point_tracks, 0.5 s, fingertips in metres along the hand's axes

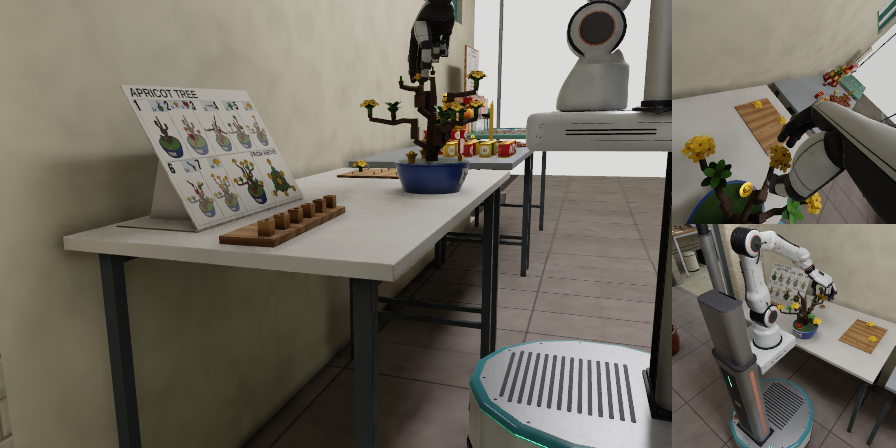R 231 -404 1553, -3 98 20, -5 -20 98, 64, tips 21 24 176, 34 109 178, 9 110 178, -14 57 94, -30 55 84. Base. Camera 945, -2 -98 -19
0: (422.7, 27.4, 1.529)
1: (423.4, 72.9, 1.512)
2: (417.2, 74.7, 1.594)
3 thumb: (0.021, 0.024, 0.176)
4 index: (0.034, 0.109, 0.178)
5 middle: (0.009, 0.110, 0.178)
6 ring: (-0.014, 0.057, 0.094)
7 little: (-0.030, 0.055, 0.084)
base: (0.000, 0.000, 0.000)

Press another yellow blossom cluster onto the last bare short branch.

0: (415.4, 10.0, 1.551)
1: (416.2, 54.5, 1.530)
2: (409.8, 57.3, 1.619)
3 thumb: (0.021, 0.021, 0.176)
4 index: (0.034, 0.112, 0.178)
5 middle: (0.009, 0.113, 0.178)
6 ring: (-0.014, 0.057, 0.093)
7 little: (-0.030, 0.056, 0.084)
